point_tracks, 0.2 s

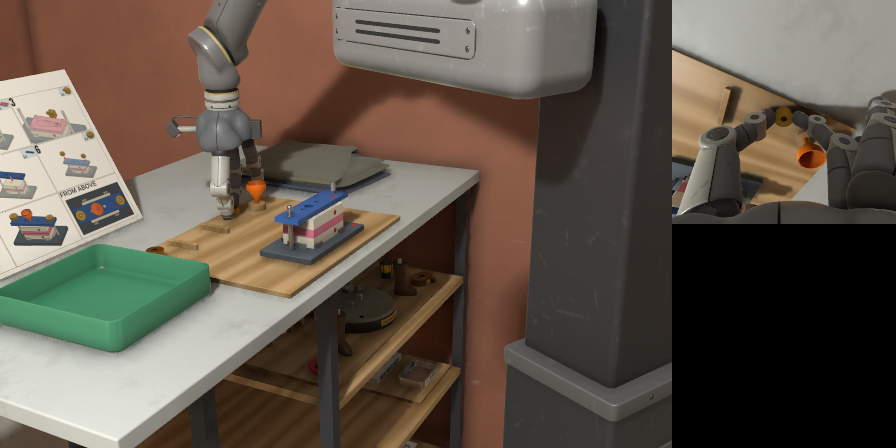R -190 -38 1438, 3 93 36, 11 -36 93, 21, tips 0 -23 175, 30 113 167, 0 20 177, -30 114 166. Base. Camera 470, -3 -94 -33
0: (224.2, 136.8, 1.395)
1: (226.5, 205.5, 1.419)
2: (231.8, 198.0, 1.457)
3: (0.000, -0.023, 0.175)
4: (0.030, 0.113, 0.167)
5: (0.000, 0.020, 0.177)
6: (-0.030, 0.114, 0.166)
base: (0.000, 0.000, 0.000)

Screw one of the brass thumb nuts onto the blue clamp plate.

0: (224.3, 137.2, 1.395)
1: (227.7, 204.5, 1.426)
2: (231.1, 199.7, 1.450)
3: (0.000, -0.004, 0.168)
4: (0.030, 0.108, 0.170)
5: (0.000, -0.006, 0.165)
6: (-0.030, 0.109, 0.170)
